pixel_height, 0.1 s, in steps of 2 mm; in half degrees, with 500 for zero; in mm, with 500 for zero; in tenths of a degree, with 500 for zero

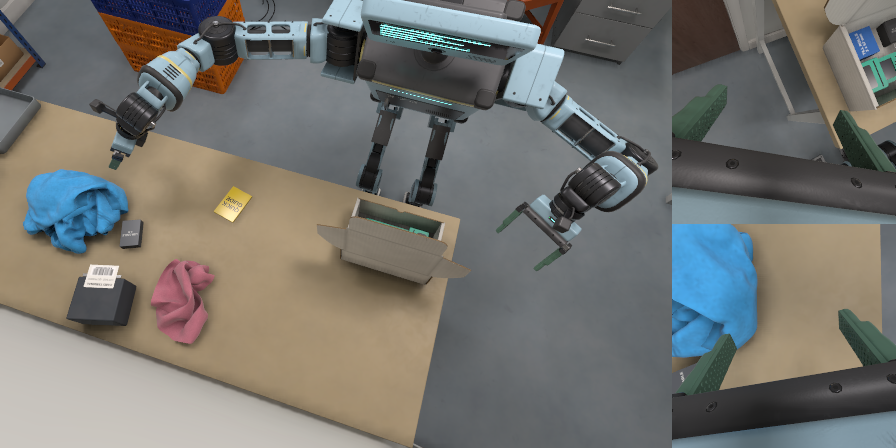R -593 948 644, -60 80 6, 9 -1 100, 106. L 448 897 335, -44 83 -34, -61 0 79, 110. Base. Camera 1848, 1 92 40, 100 -1 0

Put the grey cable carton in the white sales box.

R119147450 L519246475 B502500503
